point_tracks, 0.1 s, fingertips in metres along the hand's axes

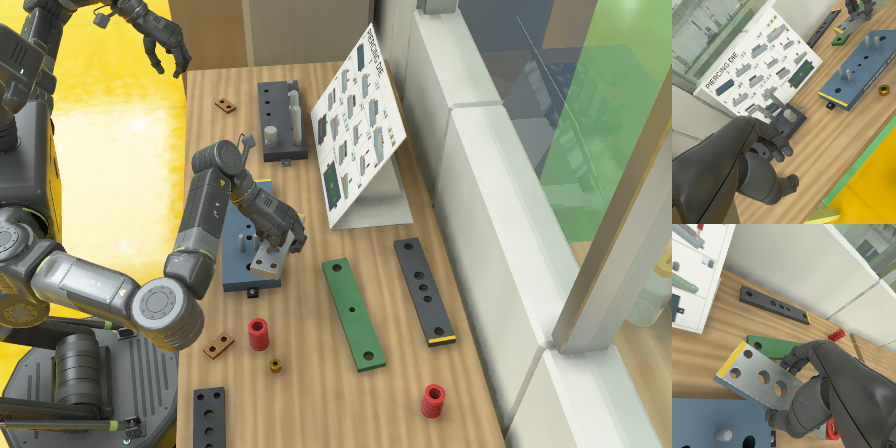R -115 34 1383, -2 68 74, 95 23 -19, 49, tips 15 15 124, 24 79 125, 6 79 125, -10 42 56, -22 42 51. L -385 -355 1585, -1 67 74, -98 -14 11, 23, tips 15 -28 125, 24 -66 125, 7 -66 125, -10 -40 66, -21 -39 59. Base. Camera 1163, 1 -67 -74
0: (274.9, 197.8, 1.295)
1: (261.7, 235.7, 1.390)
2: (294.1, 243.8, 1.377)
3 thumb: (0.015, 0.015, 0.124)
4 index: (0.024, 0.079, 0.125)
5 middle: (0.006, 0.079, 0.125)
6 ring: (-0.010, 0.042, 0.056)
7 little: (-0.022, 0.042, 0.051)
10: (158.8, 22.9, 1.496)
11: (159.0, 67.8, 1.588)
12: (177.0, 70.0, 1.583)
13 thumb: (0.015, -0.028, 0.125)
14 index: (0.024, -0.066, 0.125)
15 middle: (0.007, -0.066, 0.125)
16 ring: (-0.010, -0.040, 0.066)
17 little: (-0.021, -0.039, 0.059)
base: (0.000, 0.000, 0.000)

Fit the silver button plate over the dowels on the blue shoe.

0: (256.4, 172.4, 1.325)
1: (247.2, 213.9, 1.415)
2: (273.5, 215.9, 1.413)
3 thumb: (0.019, 0.060, 0.108)
4 index: (0.021, 0.055, 0.119)
5 middle: (0.005, 0.055, 0.117)
7 little: (-0.021, 0.042, 0.051)
10: (158.7, 22.9, 1.497)
11: (158.8, 67.9, 1.588)
12: (176.9, 70.1, 1.584)
14 index: (0.024, -0.067, 0.125)
15 middle: (0.006, -0.067, 0.125)
